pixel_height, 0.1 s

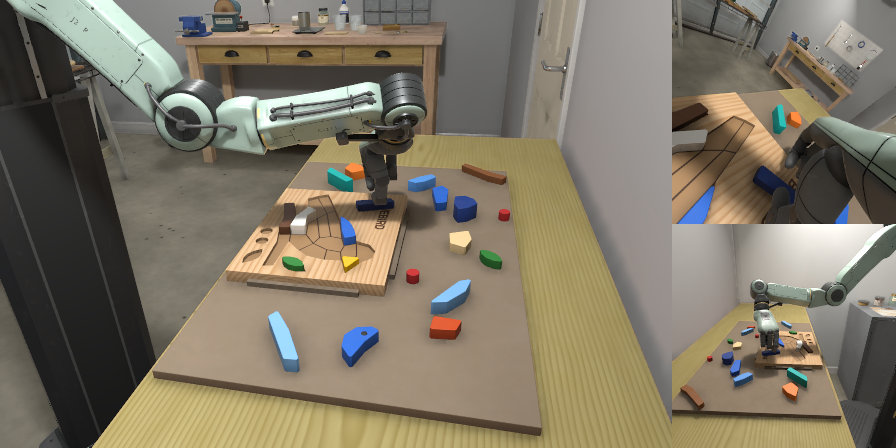R 61 446 955, -1 100 4, -12 -4 99, 17, tips 22 31 129, 23 82 130, 8 53 90, -13 48 79. Base. Camera 509, -2 47 88, 100 4 0

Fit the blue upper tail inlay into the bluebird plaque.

R374197058500500500501i500500500m500500500r500500499 B500500500
